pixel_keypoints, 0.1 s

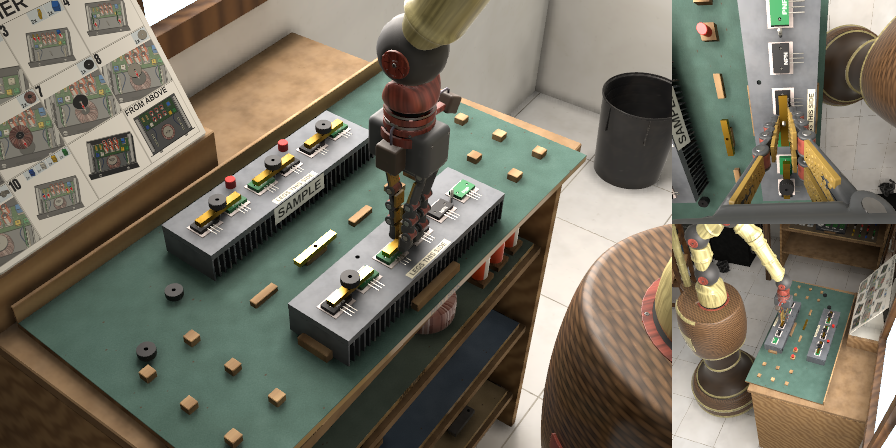R 91 7 1186, 2 74 67, 77 42 -48, 11. Base. Camera 890, -2 -74 -67

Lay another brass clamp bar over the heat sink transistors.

R570401501552496504580518497 B500500500
